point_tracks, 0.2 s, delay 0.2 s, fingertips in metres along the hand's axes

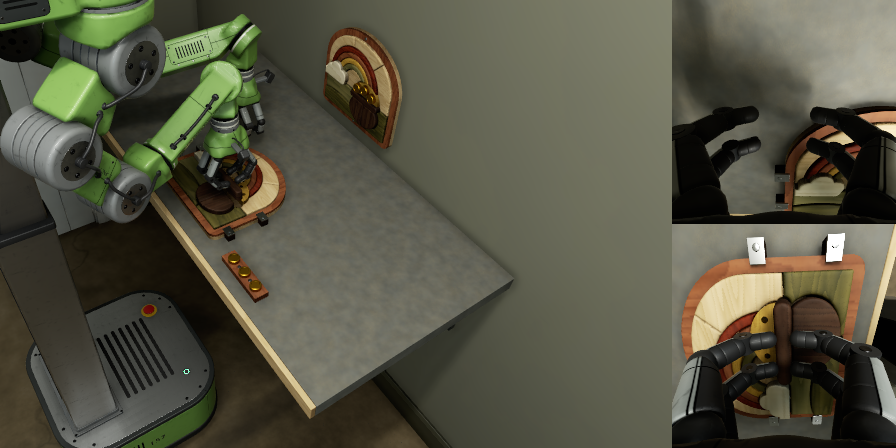R -242 -96 1345, -7 73 68, -80 37 -48, 12, tips 18 -14 130, 18 13 130, -18 14 131, -18 -14 131. L -238 -247 1514, -10 69 72, 59 62 -51, 49, tips 19 32 132, 18 -32 131, -18 -32 131, -18 33 131. Base. Camera 984, 10 -69 -72
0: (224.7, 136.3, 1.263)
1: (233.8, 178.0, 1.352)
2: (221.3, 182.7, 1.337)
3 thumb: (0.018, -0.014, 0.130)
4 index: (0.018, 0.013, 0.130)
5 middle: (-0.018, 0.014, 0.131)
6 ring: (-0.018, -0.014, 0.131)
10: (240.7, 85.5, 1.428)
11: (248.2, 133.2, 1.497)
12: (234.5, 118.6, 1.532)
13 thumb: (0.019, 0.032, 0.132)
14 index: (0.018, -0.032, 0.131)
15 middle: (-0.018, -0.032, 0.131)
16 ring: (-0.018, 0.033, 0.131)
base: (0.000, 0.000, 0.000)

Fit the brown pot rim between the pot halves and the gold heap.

0: (224.7, 137.6, 1.266)
1: (231.5, 180.0, 1.352)
2: (223.7, 183.0, 1.343)
3 thumb: (0.018, -0.009, 0.127)
4 index: (0.018, 0.004, 0.125)
5 middle: (-0.018, 0.004, 0.126)
6 ring: (-0.018, -0.005, 0.126)
10: (240.7, 85.6, 1.428)
11: (248.3, 133.4, 1.497)
12: (234.4, 118.6, 1.532)
